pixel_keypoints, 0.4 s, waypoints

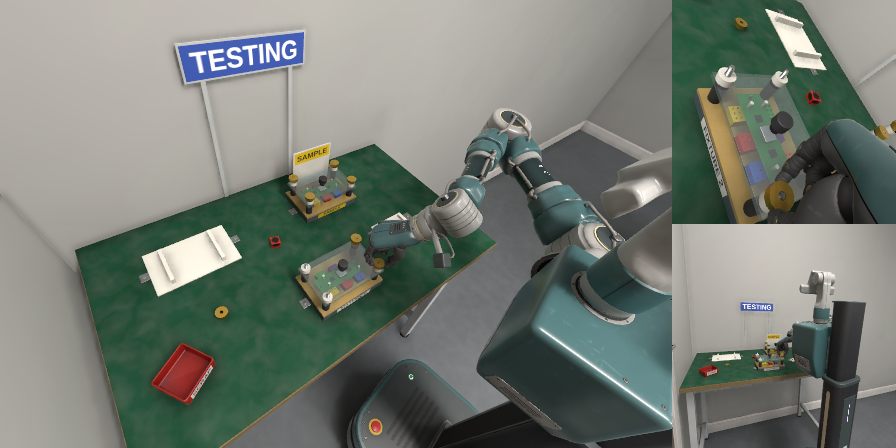R 101 92 724, -12 65 75, -97 -24 6, 9, tips 10 30 123, 16 63 125, 7 45 63, -10 43 56, -22 41 51. Base. Camera 1460, 12 -66 -75

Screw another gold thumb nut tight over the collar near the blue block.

R554509500549559501535554501t500498500i500502500m500500500r500500500l501499501 B500500500
